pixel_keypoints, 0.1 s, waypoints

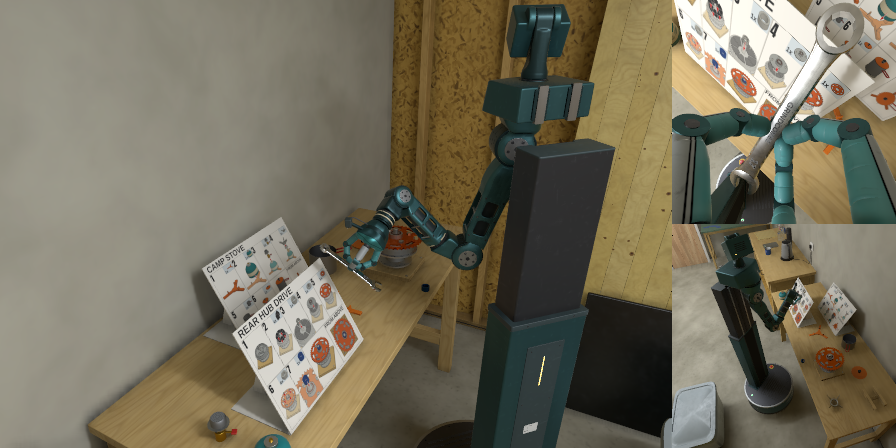R 42 124 1408, -54 79 29, 19 -23 96, 10, tips 0 -23 138, 7 4 136, -8 5 136. Base. Camera 996, -2 -91 -42

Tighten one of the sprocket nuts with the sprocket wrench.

R537514500513564503514561497t500506496i495497496m506497496 B497500492
